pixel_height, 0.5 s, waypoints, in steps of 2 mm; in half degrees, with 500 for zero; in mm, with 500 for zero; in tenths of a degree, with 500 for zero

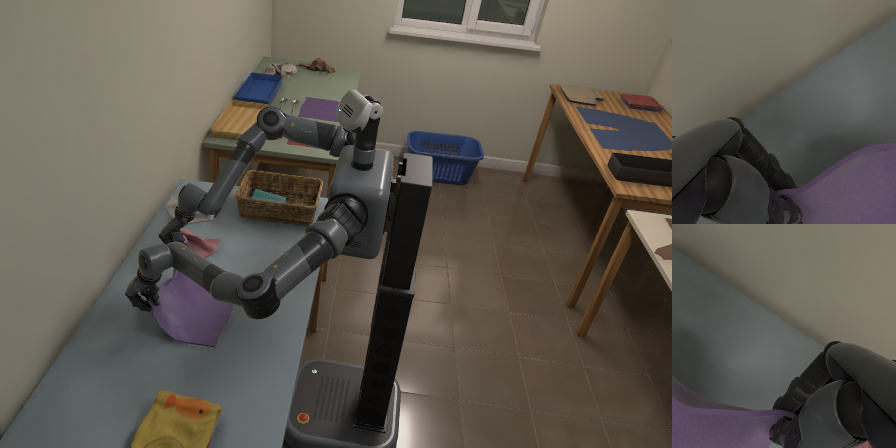R -430 1168 1445, 24 96 -12, -95 26 15, 0, tips 17 43 122, 24 53 126, 6 42 122, -13 47 121. L -456 1184 1224, 28 95 10, 95 -27 -16, 0, tips 16 -37 125, 24 -52 125, 6 -52 126, -13 -47 121. Base. Camera 2098, 5 57 82, 100 -9 0

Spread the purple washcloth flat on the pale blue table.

R165254457500500499501t504525487i498479491m500497498r500500500 L138302449500500500500t505464483i498520491m500511494r500500500 B500500500
